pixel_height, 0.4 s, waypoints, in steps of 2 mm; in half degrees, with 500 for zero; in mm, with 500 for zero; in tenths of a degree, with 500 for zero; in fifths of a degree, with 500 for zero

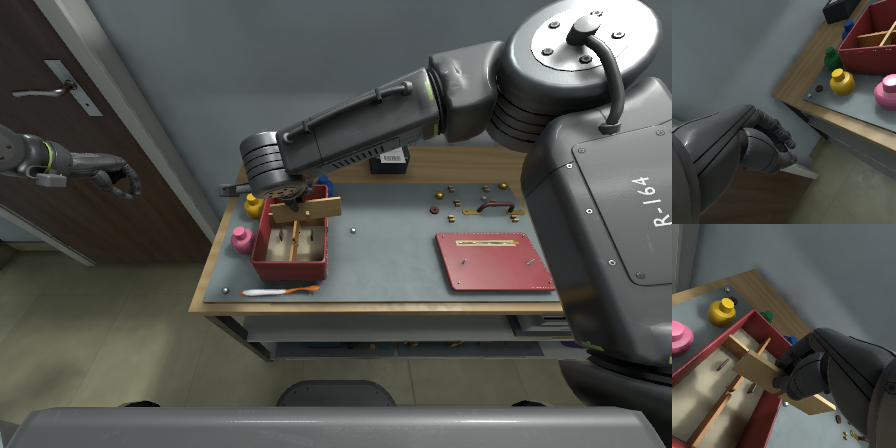R -85 375 342, 4 100 -1, 0 1 100, 0, tips 12 32 103, 20 43 105, 5 45 105, -9 36 47, -18 35 43. L -436 366 367, 0 100 0, -34 0 -94, 3, tips 12 -32 105, 20 -47 105, 6 -47 105, -8 -33 56, -18 -33 50. Base. Head 0 52. Camera 1310, 0 79 61, 100 0 0

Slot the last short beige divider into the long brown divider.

R276215459500500500500t507539473i493477486m499481487r500500500l500500500 L129192472500500500501t500499499i500501500m500500500r500500500l500500501 B500500500
